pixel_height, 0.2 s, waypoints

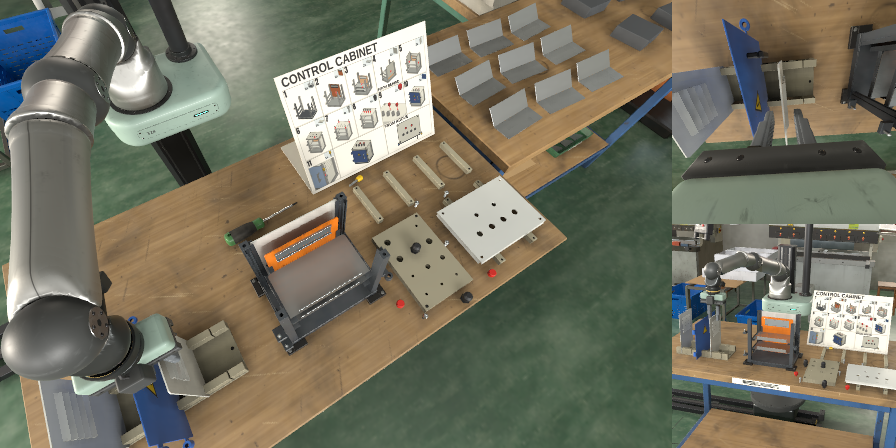R -261 557 55, -1 100 0, 85 1 52, 28. Base. Camera 750, 2 88 47, 100 -2 0

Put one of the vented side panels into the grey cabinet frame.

R160361194500500500472 B500500500
